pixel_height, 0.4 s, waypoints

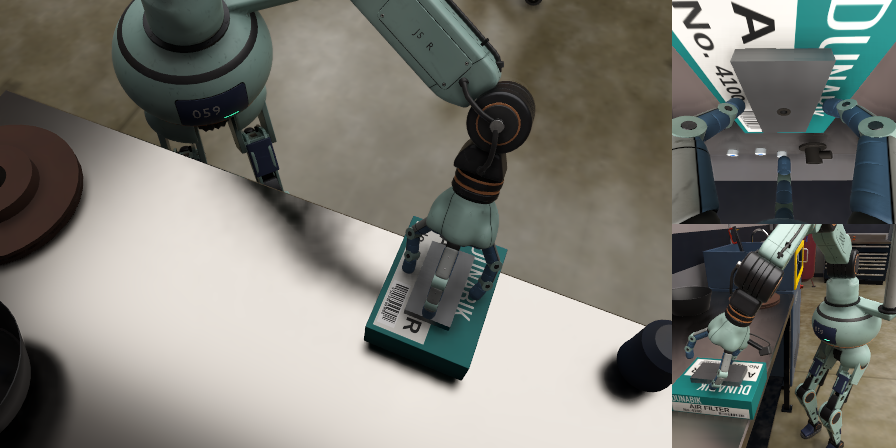R 143 726 345, -21 86 -47, 62 -26 -74, 97, tips 0 -57 147, 49 29 147, -49 28 147. Camera 811, 0 85 52, 100 0 0

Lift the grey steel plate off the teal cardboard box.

R438286084500500500476t500513500i490494500m510494500
